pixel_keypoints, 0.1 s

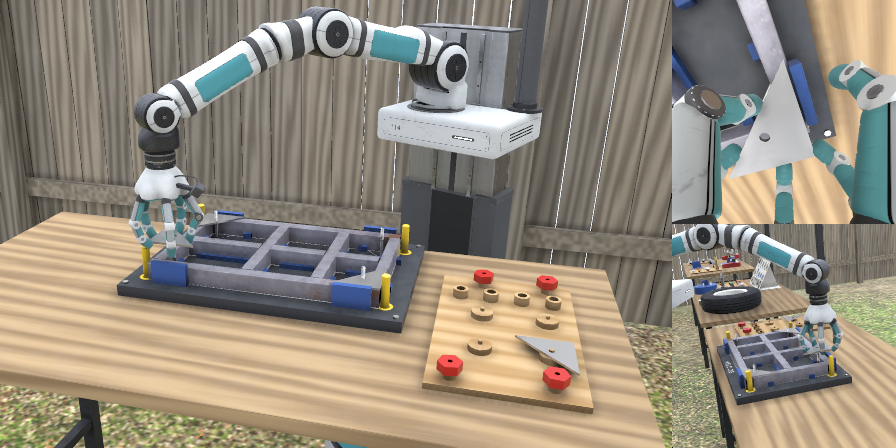R -346 26 1350, -2 94 34, -100 0 -6, 63, tips 0 -45 146, 70 -23 147, 22 30 147, -21 30 147, -50 -17 146. Base. Camera 597, 2 -94 -35

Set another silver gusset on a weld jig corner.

R324438503346523502312523503t500504499i500500500m492494497r504494498l504504499 B500500500
